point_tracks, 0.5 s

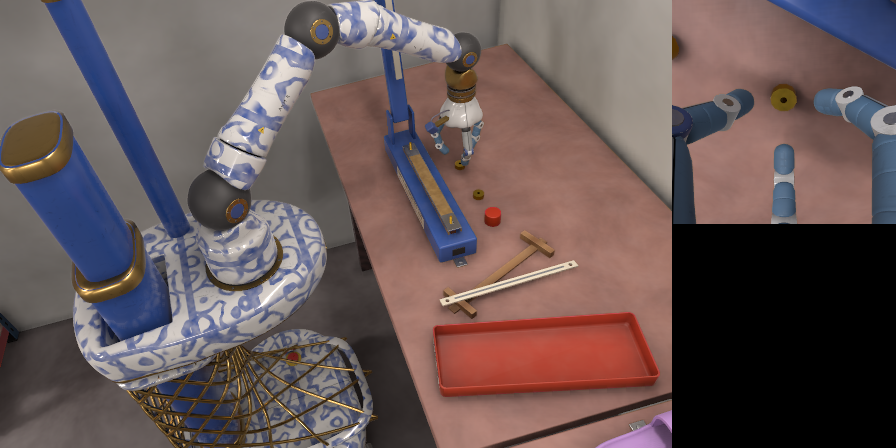R 289 -170 1281, 15 69 71, -13 -70 70, 52, tips 0 -34 147, 30 17 147, -30 17 147. Camera 1662, -15 -69 -71
0: (460.1, 106.1, 1.195)
1: (464.0, 159.1, 1.255)
2: (455.0, 140.3, 1.306)
3: (0.000, -0.034, 0.147)
4: (0.030, 0.017, 0.147)
5: (-0.030, 0.017, 0.147)

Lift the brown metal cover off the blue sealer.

0: (458.9, 88.8, 1.156)
1: (456.6, 145.1, 1.217)
2: (459.5, 125.2, 1.265)
